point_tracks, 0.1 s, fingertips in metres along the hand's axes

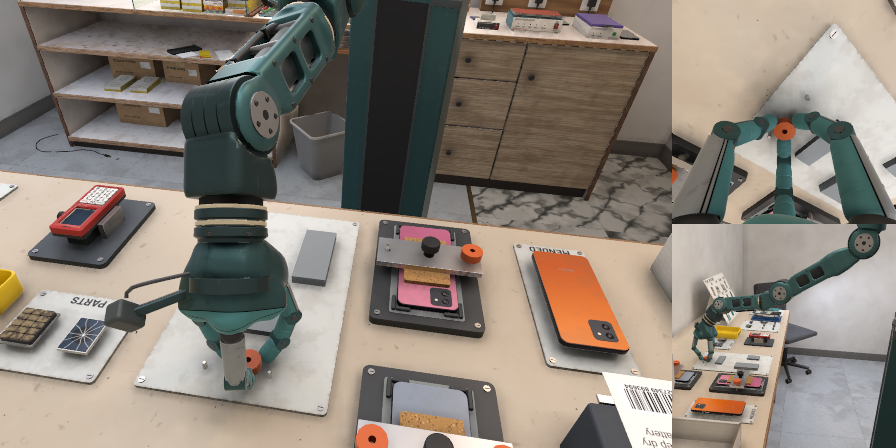R -92 140 451, -3 80 60, -5 -60 80, 23, tips 0 -19 153, 17 10 153, -18 11 153. Base. Camera 1208, 3 -80 -60
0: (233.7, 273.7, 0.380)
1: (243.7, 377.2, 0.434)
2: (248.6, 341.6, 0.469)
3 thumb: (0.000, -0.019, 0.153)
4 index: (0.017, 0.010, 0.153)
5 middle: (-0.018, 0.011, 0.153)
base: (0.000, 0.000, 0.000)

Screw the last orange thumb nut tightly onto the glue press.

0: (233.9, 273.9, 0.380)
1: (244.9, 369.7, 0.441)
2: (247.8, 348.4, 0.462)
3 thumb: (0.000, -0.004, 0.145)
4 index: (-0.002, -0.001, 0.141)
5 middle: (0.001, 0.000, 0.142)
